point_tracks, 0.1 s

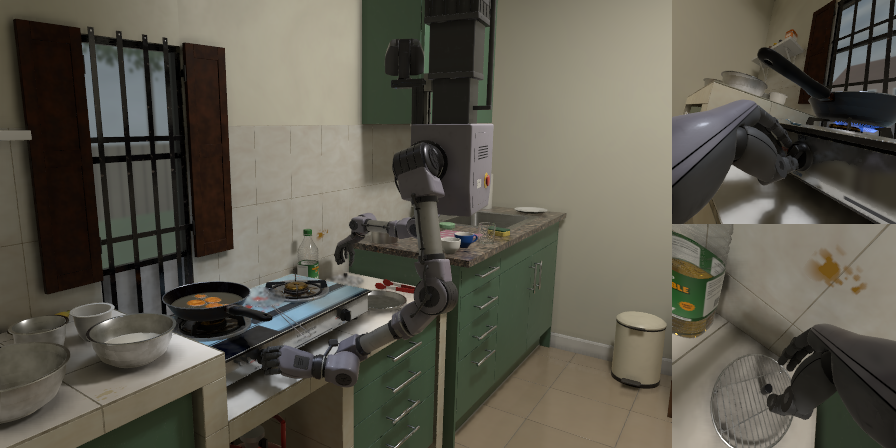R 41 174 2355, 1 98 18, -79 -11 61, 44, tips 15 18 124, 23 76 125, 5 76 125, -13 77 122, -34 77 109. L -188 380 1474, -76 26 59, 63 51 59, 11, tips 18 -33 124, 22 -65 126, 5 -52 124, -11 -52 122, -29 -53 109. Base. Camera 1469, -1 -98 -19
0: (344.0, 235.5, 2.333)
1: (349.8, 262.8, 2.335)
2: (338.5, 260.6, 2.374)
3: (0.015, 0.018, 0.124)
4: (0.023, 0.076, 0.125)
5: (0.005, 0.076, 0.125)
6: (-0.013, 0.077, 0.122)
7: (-0.034, 0.077, 0.109)
10: (299.2, 353.1, 1.403)
11: (272.0, 360.2, 1.483)
12: (264.3, 356.3, 1.465)
13: (0.018, -0.033, 0.124)
14: (0.022, -0.065, 0.126)
15: (0.005, -0.052, 0.124)
16: (-0.011, -0.052, 0.122)
17: (-0.029, -0.053, 0.109)
base: (0.000, 0.000, 0.000)

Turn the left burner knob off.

0: (343.8, 235.3, 2.334)
1: (349.7, 262.6, 2.336)
2: (338.2, 260.4, 2.375)
3: (0.015, 0.017, 0.124)
4: (0.023, 0.077, 0.125)
5: (0.005, 0.077, 0.125)
6: (-0.014, 0.077, 0.122)
7: (-0.035, 0.076, 0.109)
10: (297.7, 353.2, 1.405)
11: (269.9, 360.8, 1.481)
12: (265.6, 356.0, 1.474)
13: (0.019, -0.068, 0.108)
14: (0.020, -0.042, 0.118)
15: (0.005, -0.046, 0.121)
16: (-0.011, -0.051, 0.122)
